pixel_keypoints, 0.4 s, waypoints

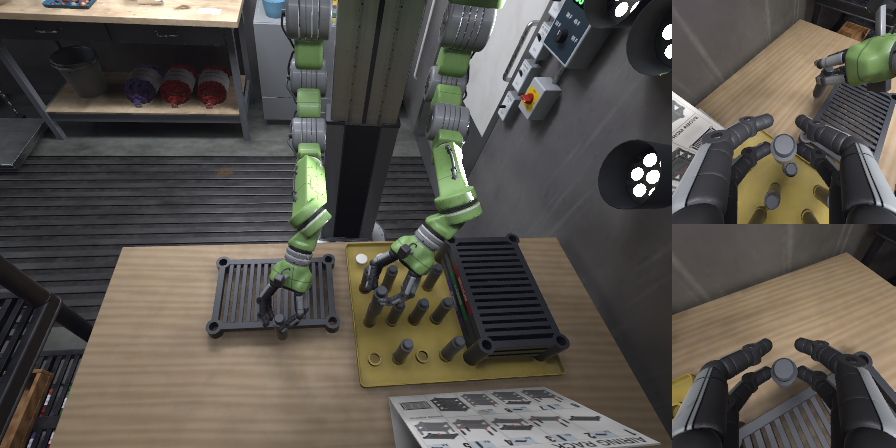R -135 225 791, -31 94 14, -92 -33 19, 24, tips 18 -20 147, 18 20 147, -18 22 147, -18 -22 147. L 97 153 762, -60 75 26, -61 -65 45, 23, tips 18 20 146, 18 -20 147, -18 -22 147, -18 22 147. Base. Camera 947, 7 -61 -79

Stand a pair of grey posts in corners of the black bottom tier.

R420567499408641500392623509t500500500i500501500m500491498r500510497 L535543558500595546516614549t500500500i500500500m500509497r500491497 B500500500
